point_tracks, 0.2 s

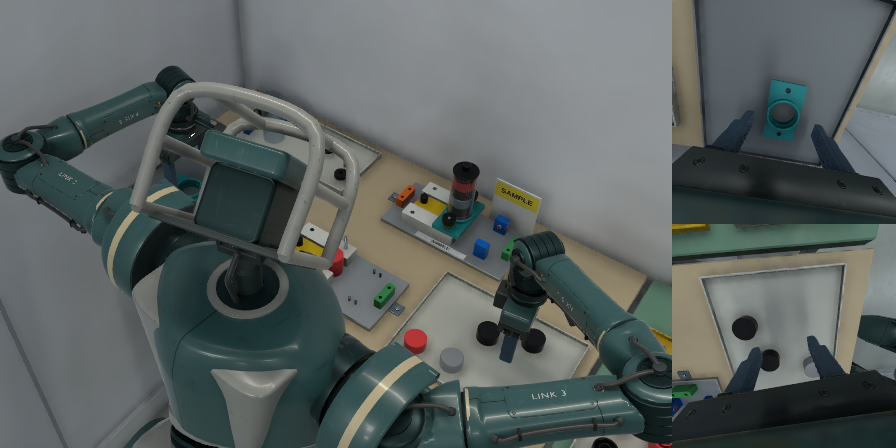R 294 190 1359, -2 70 72, -46 63 -62, 63. L -295 -105 1647, -2 69 72, -60 57 -56, 80. Base. Camera 1192, 1 -69 -72
0: (526.3, 291.6, 1.273)
1: (521.1, 320.2, 1.385)
2: (504.8, 356.4, 1.333)
10: (180.8, 123.7, 1.561)
11: (170.0, 184.0, 1.619)
12: (205.0, 157.2, 1.676)
base: (0.000, 0.000, 0.000)

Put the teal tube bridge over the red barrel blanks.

0: (526.3, 291.7, 1.273)
1: (521.1, 320.3, 1.385)
2: (504.8, 356.5, 1.333)
10: (179.6, 126.8, 1.568)
11: (169.3, 186.8, 1.627)
12: (202.9, 159.1, 1.685)
